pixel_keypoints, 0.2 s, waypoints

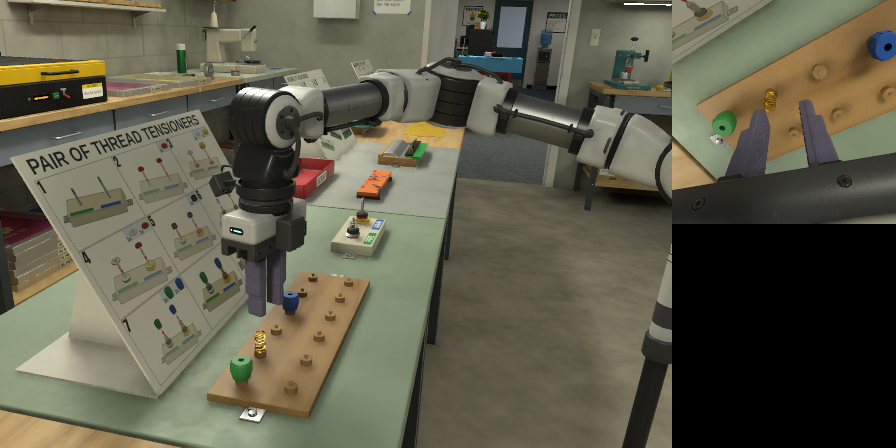R -86 94 710, -4 95 32, 48 -26 84, 28. Camera 399, 3 -95 -32

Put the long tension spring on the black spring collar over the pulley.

R425498482414647484437624485
